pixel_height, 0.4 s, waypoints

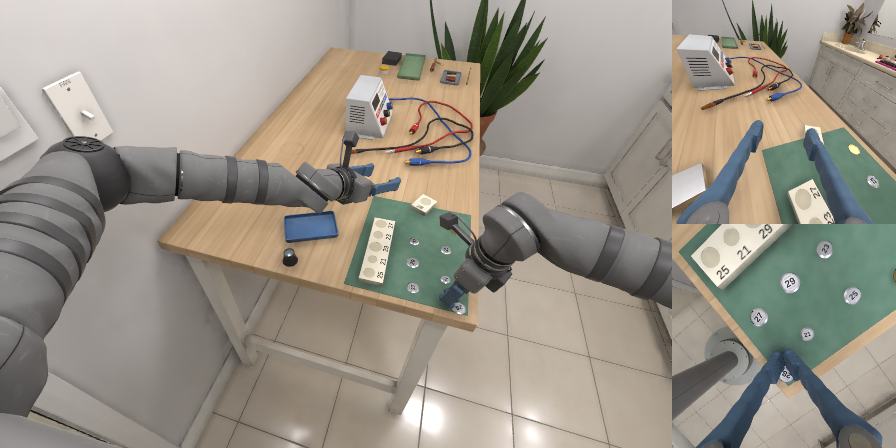R 233 591 358, -12 98 13, 71 0 70, 1. L 109 500 636, 62 42 67, 73 1 -68, 64. Camera 605, 0 72 69, 100 0 0

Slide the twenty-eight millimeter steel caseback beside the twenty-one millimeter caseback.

R455301014499503500499 L380176105500500499500
